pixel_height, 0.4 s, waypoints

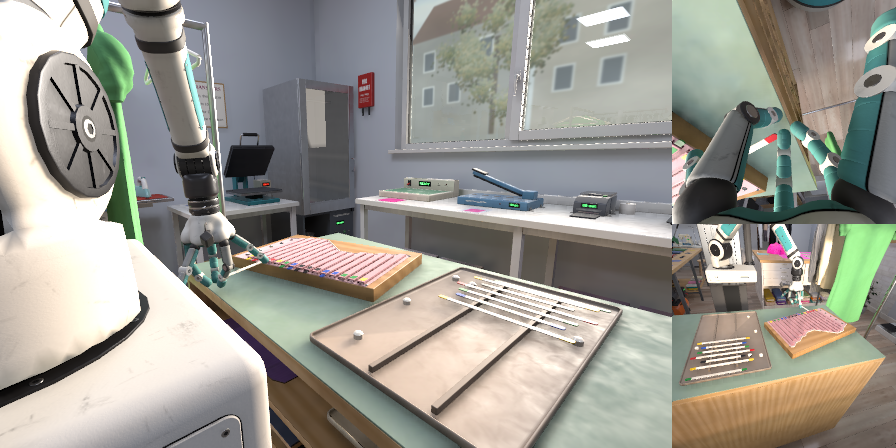R -267 261 677, 3 100 4, -83 0 56, 17, tips 0 -17 146, 112 -37 130, 10 13 146, -10 14 147, -112 -37 129. Base. Camera 299, 0 21 98, 100 2 0

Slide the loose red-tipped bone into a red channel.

R247266039500501500501t500500500i500500500m500499500r500500500l500500500 B500500500
